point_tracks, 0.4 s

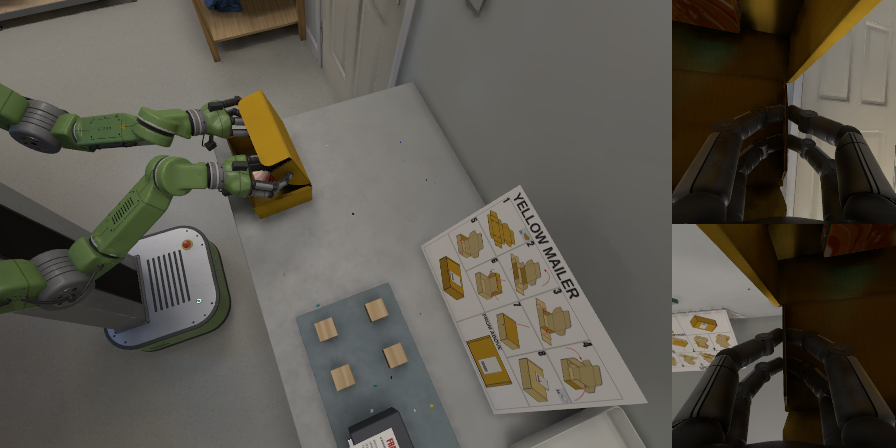R -124 -116 844, 86 -6 50, -25 -92 31, 0, tips 18 -5 146, 18 7 145, -18 7 146, -18 -6 145. L -206 -286 910, 76 -29 59, -56 -76 34, 0, tips 19 8 143, 18 -5 142, -18 -5 142, -18 7 143. Base. Camera 885, 3 -37 -93
0: (234.2, 175.0, 0.784)
1: (284.8, 178.9, 0.841)
2: (283.1, 171.7, 0.847)
3: (0.018, -0.005, 0.146)
4: (0.018, 0.007, 0.145)
5: (-0.018, 0.007, 0.146)
6: (-0.018, -0.006, 0.145)
10: (212.6, 119.5, 0.840)
11: (254.8, 111.8, 0.914)
12: (258.4, 116.7, 0.907)
13: (0.019, 0.008, 0.143)
14: (0.018, -0.005, 0.142)
15: (-0.018, -0.005, 0.142)
16: (-0.018, 0.007, 0.143)
base: (0.000, 0.000, 0.000)

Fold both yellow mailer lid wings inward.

0: (229.1, 190.5, 0.836)
1: (279.3, 185.8, 0.860)
2: (277.6, 178.5, 0.865)
3: (0.018, 0.023, 0.128)
4: (0.018, -0.032, 0.116)
5: (-0.018, -0.030, 0.119)
6: (-0.018, 0.029, 0.121)
10: (209.2, 138.6, 0.890)
11: (250.1, 119.8, 0.933)
12: (253.5, 124.4, 0.925)
13: (0.018, -0.011, 0.132)
14: (0.018, 0.021, 0.126)
15: (-0.018, 0.024, 0.123)
16: (-0.018, -0.023, 0.123)
